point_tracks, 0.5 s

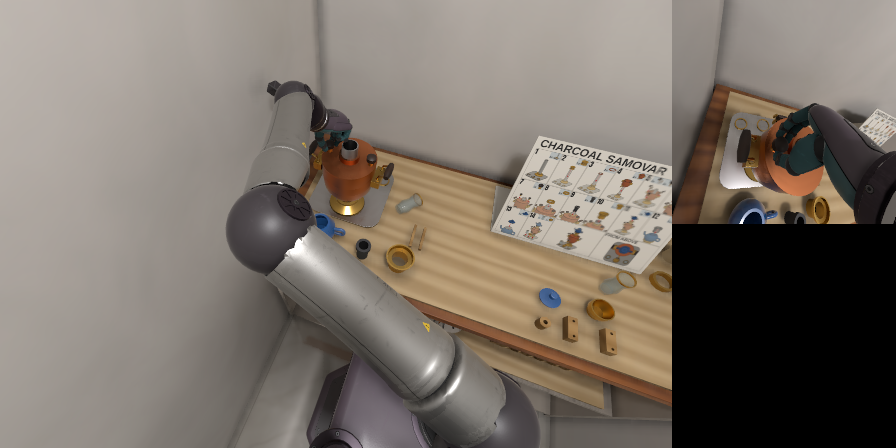R -17 -214 827, -2 49 87, 69 -62 36, 19, tips 14 30 124, 24 64 125, 6 63 125, -10 43 56, -22 42 51. Base. Camera 858, 0 -51 -86
0: (328.8, 105.9, 0.722)
1: (323.4, 146.5, 0.820)
2: (333.7, 138.8, 0.834)
3: (0.014, 0.030, 0.124)
4: (0.024, 0.064, 0.125)
5: (0.006, 0.063, 0.125)
6: (-0.010, 0.043, 0.056)
7: (-0.022, 0.042, 0.051)
base: (0.000, 0.000, 0.000)

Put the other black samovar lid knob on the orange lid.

0: (327.8, 104.7, 0.726)
1: (329.3, 149.1, 0.816)
2: (328.5, 136.3, 0.841)
3: (0.013, 0.026, 0.124)
4: (0.024, 0.068, 0.125)
5: (0.006, 0.067, 0.125)
